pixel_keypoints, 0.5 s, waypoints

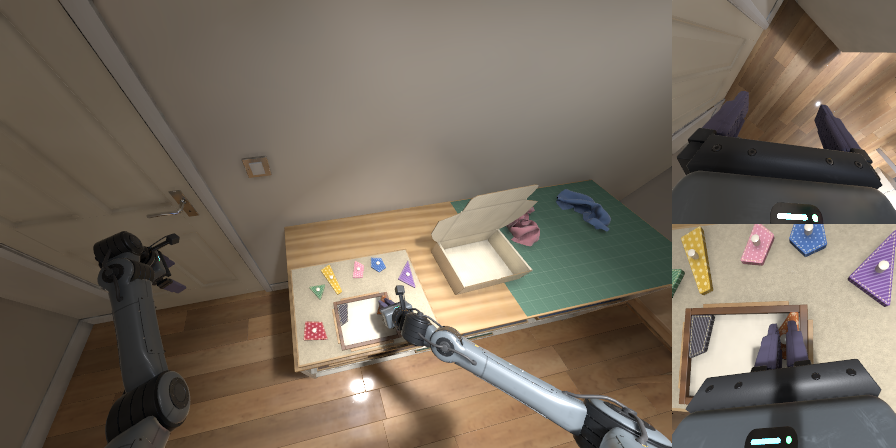R 177 292 820, -21 1 98, 94 -27 21, 13. L -521 168 721, 1 51 86, 63 66 -40, 94. Camera 898, 0 -60 -80

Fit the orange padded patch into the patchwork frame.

R563636504544619504549616502 L311556500
